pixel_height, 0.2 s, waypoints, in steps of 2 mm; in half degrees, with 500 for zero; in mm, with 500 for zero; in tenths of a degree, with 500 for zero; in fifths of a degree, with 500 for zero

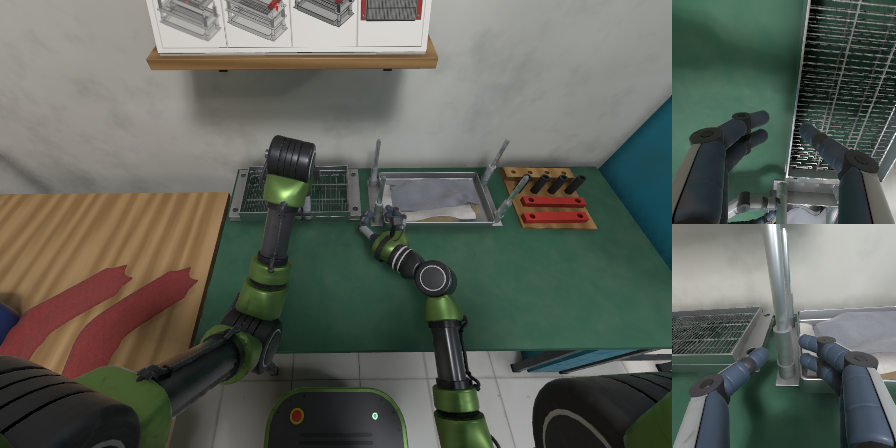R 112 617 463, -10 24 97, 99 0 10, 33, tips 0 -25 145, 12 24 146, -12 24 146. L -79 594 469, 0 100 0, 0 0 100, 33, tips 0 26 146, 12 -24 146, -12 -25 147. Base. Head 0 55. Camera 1474, 0 82 57, 100 0 0

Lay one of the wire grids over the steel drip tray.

R380218432500500500501t500499500i500500500m500500500 L304205441500500500501t500501500i500500500m500500500 B500500500
